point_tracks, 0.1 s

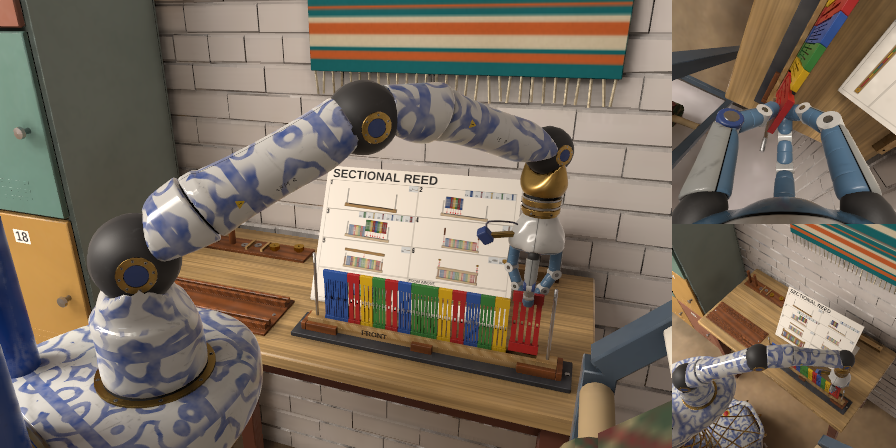R 328 121 991, 0 93 36, 38 -33 86, 2, tips 0 -14 146, 6 4 145, -4 4 145. Base. Camera 664, -3 -92 -39
0: (536.9, 228.4, 0.948)
1: (527.7, 297.2, 0.981)
2: (529.0, 291.4, 1.001)
3: (0.000, -0.014, 0.146)
4: (0.006, 0.004, 0.145)
5: (-0.004, 0.004, 0.145)
base: (0.000, 0.000, 0.000)

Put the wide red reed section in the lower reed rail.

0: (535.4, 232.3, 0.952)
1: (526.0, 301.7, 0.982)
2: (527.9, 293.9, 1.008)
3: (0.000, 0.005, 0.135)
4: (-0.014, -0.008, 0.130)
5: (0.016, -0.009, 0.128)
